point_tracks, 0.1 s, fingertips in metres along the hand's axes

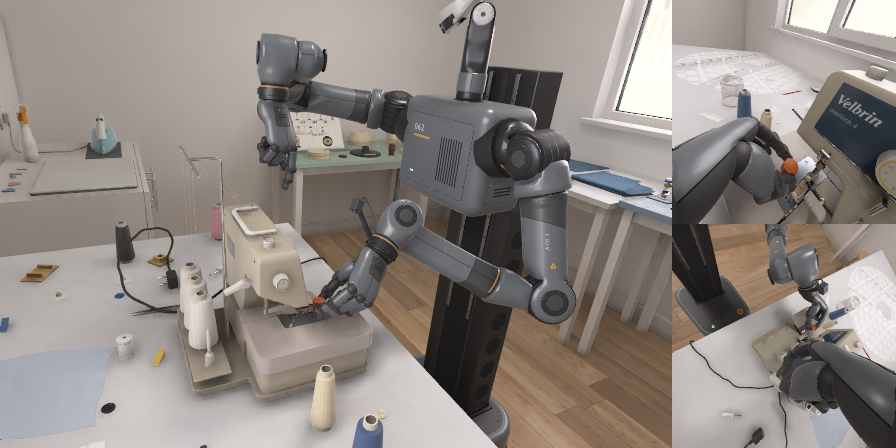R -147 -130 928, -49 61 62, 50 78 -37, 0, tips 35 77 95, 30 110 121, 6 40 65, -13 38 60. L -24 148 800, -77 57 29, -7 -52 85, 6, tips 16 -31 123, 25 -62 125, 6 -45 64, -14 -43 56. Base. Camera 1312, 6 -92 -38
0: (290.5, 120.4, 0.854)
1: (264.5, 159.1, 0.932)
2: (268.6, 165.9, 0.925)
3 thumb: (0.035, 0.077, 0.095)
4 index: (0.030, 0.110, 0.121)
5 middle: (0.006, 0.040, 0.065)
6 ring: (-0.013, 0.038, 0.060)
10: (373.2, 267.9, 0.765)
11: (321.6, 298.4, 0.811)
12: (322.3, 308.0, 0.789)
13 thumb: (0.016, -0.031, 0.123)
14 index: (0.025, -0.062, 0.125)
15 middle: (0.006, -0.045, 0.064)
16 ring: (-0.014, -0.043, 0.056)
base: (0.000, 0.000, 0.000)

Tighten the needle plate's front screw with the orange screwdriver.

0: (290.8, 120.3, 0.854)
1: (264.7, 159.0, 0.932)
2: (268.8, 165.9, 0.925)
3 thumb: (0.035, 0.077, 0.094)
4 index: (0.029, 0.110, 0.121)
10: (374.7, 265.2, 0.771)
11: (322.8, 298.9, 0.807)
12: (324.3, 306.3, 0.790)
13 thumb: (0.019, -0.043, 0.120)
14 index: (0.024, -0.051, 0.121)
